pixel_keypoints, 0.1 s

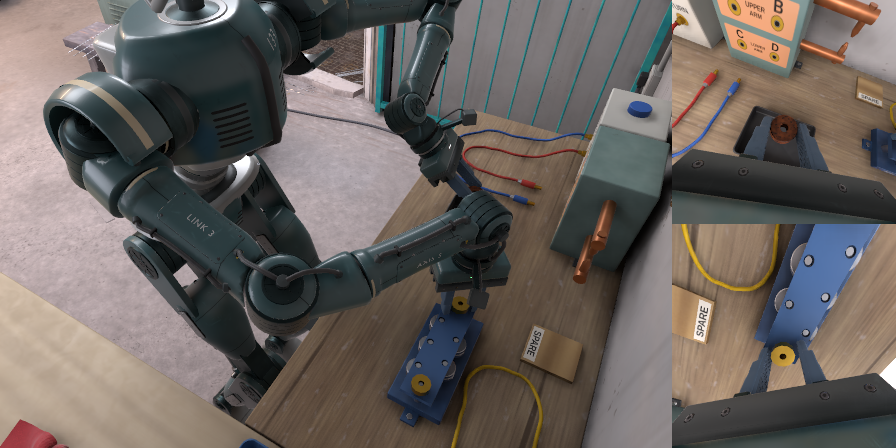R 210 137 841, 2 69 72, -99 9 -6, 36. L 268 -65 973, 68 65 33, -35 69 -64, 35. Base. Camera 768, -2 -70 -72

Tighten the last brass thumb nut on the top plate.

R634549499633606510609631488 L597385500634454511635444488 B500500500
